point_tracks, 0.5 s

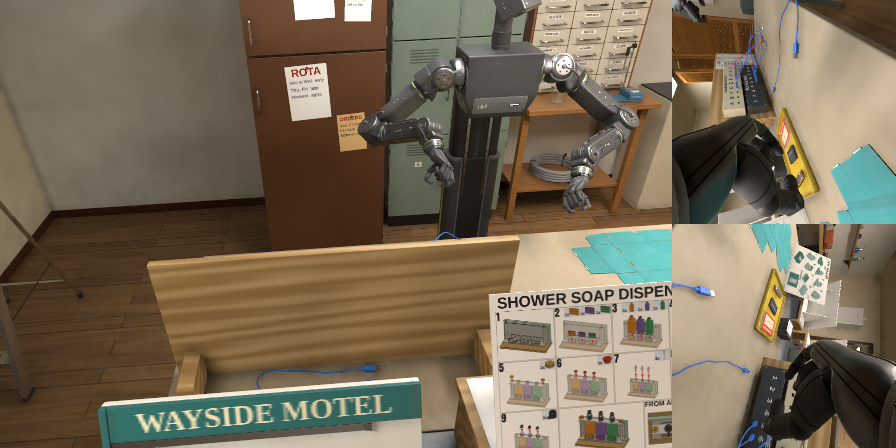R 312 -117 1583, -41 90 -12, 80 30 -51, 16, tips 14 20 91, 14 60 91, 5 37 63, -9 34 56, -18 33 49. L 788 -36 1626, 29 93 -21, 93 -23 29, 16, tips 14 -20 90, 14 -59 92, 5 -37 62, -9 -34 55, -18 -33 49. Base. Camera 1019, -4 -84 -54
0: (449.2, 151.6, 1.597)
1: (429.3, 184.1, 1.593)
2: (439.7, 187.1, 1.574)
3: (0.014, 0.020, 0.091)
4: (0.014, 0.060, 0.091)
5: (0.005, 0.037, 0.063)
6: (-0.009, 0.034, 0.056)
7: (-0.018, 0.033, 0.049)
10: (565.0, 177.8, 1.651)
11: (583.8, 210.6, 1.631)
12: (575.0, 213.1, 1.621)
13: (0.014, -0.020, 0.090)
14: (0.014, -0.059, 0.092)
15: (0.005, -0.037, 0.062)
16: (-0.009, -0.034, 0.055)
17: (-0.018, -0.033, 0.049)
base: (0.000, 0.000, 0.000)

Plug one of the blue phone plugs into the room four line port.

0: (449.0, 151.8, 1.597)
1: (429.1, 184.2, 1.593)
2: (439.6, 187.2, 1.574)
3: (0.014, 0.019, 0.090)
6: (-0.009, 0.033, 0.056)
10: (546.0, 189.2, 1.648)
11: (559.4, 224.1, 1.621)
12: (548.8, 225.2, 1.618)
15: (0.005, -0.037, 0.063)
